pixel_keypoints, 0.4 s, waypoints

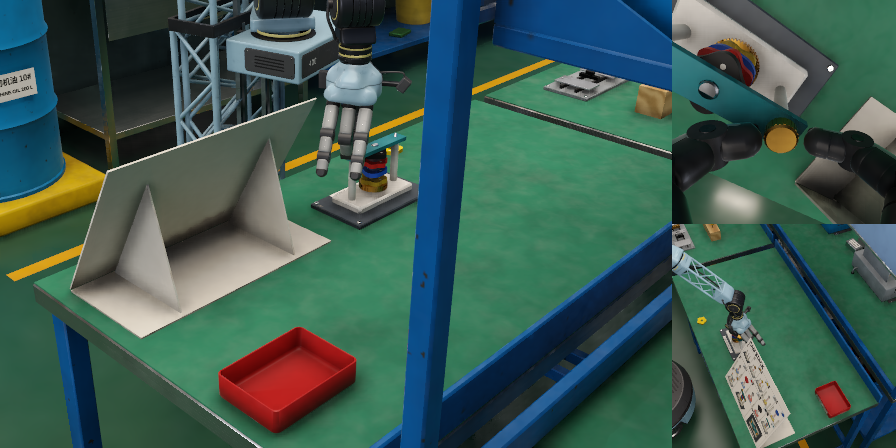R 31 -135 1658, -2 89 45, -22 44 -87, 30, tips 0 -28 158, 30 123 159, 0 25 160, -30 122 159. Base. Camera 1640, 2 -88 -47

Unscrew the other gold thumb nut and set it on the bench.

R518298500521385498510396503t500500500i500501499m500500500r500501498
